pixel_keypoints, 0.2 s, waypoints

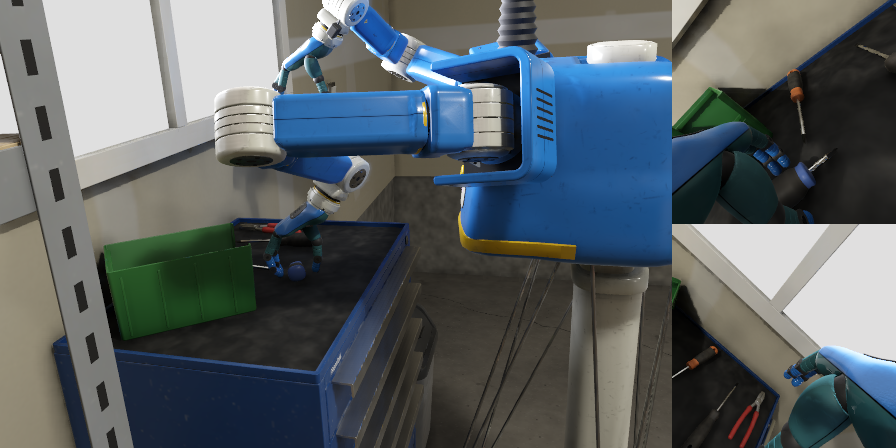R -70 -260 1282, 7 95 31, -94 -4 33, 96, tips 15 -12 123, 21 106 124, 4 106 125. L -76 86 1178, 7 95 31, 99 -9 5, 55, tips 15 -12 125, 21 -82 125, 4 -82 125. Camera 461, -7 -95 -31

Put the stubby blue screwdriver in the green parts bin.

R462232499492318500442320500 L455477500481560500440566500t500500500i500500500m500500500
